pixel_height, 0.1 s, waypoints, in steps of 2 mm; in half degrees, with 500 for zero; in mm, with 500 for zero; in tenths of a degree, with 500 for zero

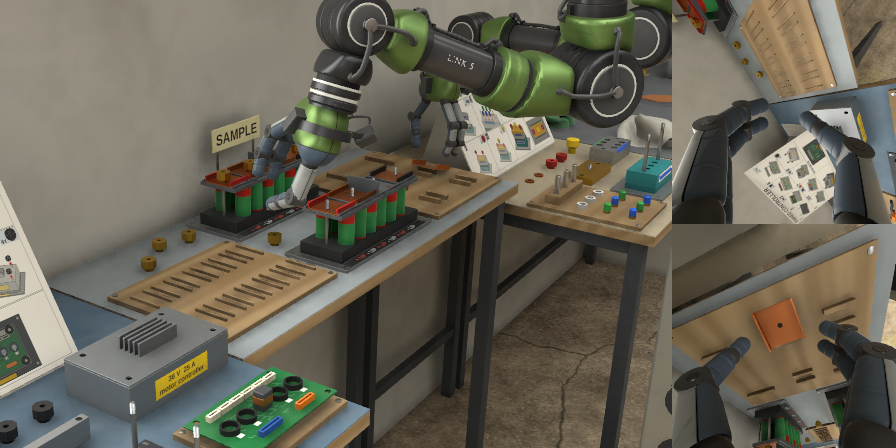R 205 548 1839, -6 99 -14, 65 -7 -76, 75, tips 0 -47 145, 12 46 147, -12 46 147. L -72 401 1153, -51 77 40, 21 56 -80, 34, tips 0 26 146, 12 -25 147, -12 -25 147. Base. Camera 1463, 1 37 93, 100 -2 0

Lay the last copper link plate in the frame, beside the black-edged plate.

R433146454501498500501t500501500i500499500m500500500 L271184531500500500499i500499500m500500500 B500501500
